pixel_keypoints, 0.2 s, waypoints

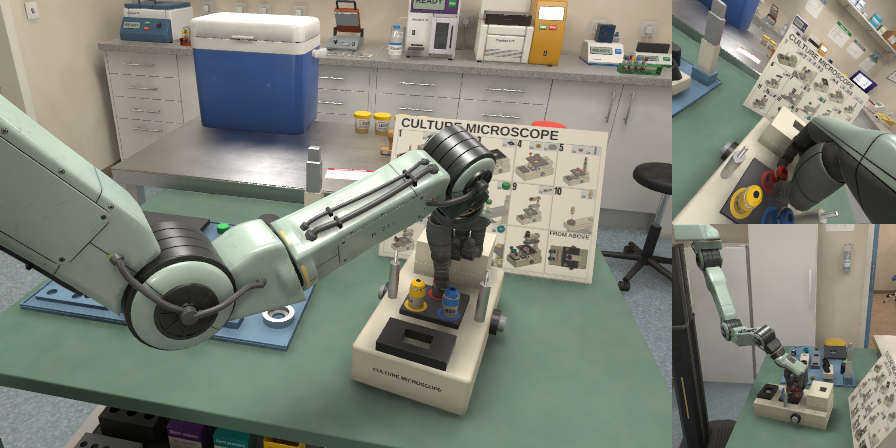R 170 78 832, -2 89 46, 41 -41 82, 8, tips 16 38 149, 24 75 150, 9 54 83, -13 50 75. Camera 561, 3 -89 -45

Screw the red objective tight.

R615469499604577503607567496t505503499i498497499m500500500r500500500
